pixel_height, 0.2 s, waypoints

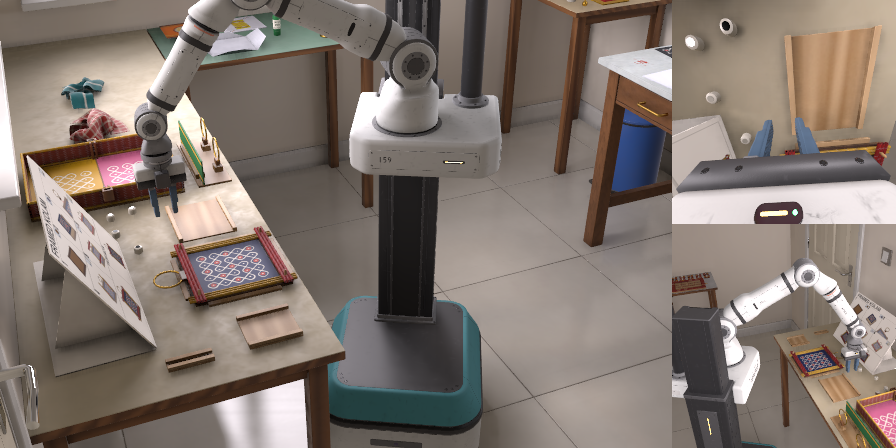R -421 967 1683, 2 100 0, 93 -2 35, 31. Base. Camera 1037, -1 52 86, 100 2 0

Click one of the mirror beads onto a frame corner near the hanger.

R142203069500500501500
